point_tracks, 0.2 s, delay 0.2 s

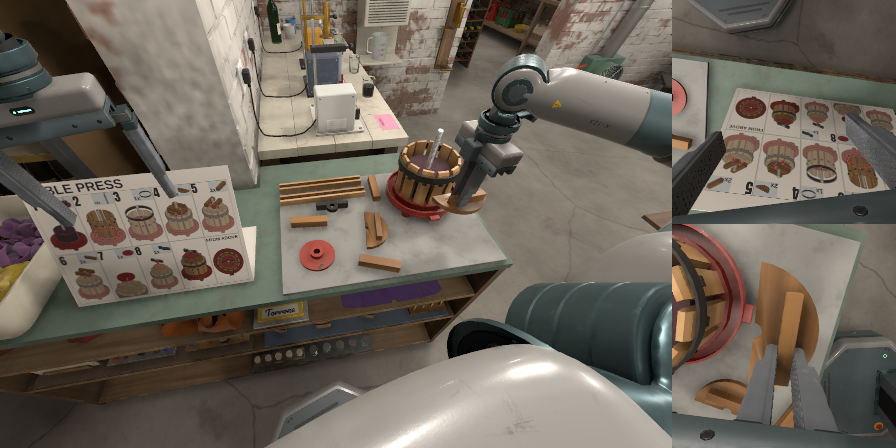R 299 -62 609, 0 65 76, 25 74 -63, 15. L -334 -35 390, 0 65 76, -90 33 -28, 128. Base. Camera 609, 0 -65 -76
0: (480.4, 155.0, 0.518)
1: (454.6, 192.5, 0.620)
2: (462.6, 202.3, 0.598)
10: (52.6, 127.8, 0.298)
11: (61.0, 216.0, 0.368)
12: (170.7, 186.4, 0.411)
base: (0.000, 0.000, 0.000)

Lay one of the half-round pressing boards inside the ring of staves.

0: (464.1, 111.7, 0.539)
1: (443.3, 156.5, 0.637)
2: (447.0, 161.2, 0.624)
10: (52.6, 127.8, 0.298)
11: (61.1, 216.0, 0.369)
12: (170.8, 186.4, 0.411)
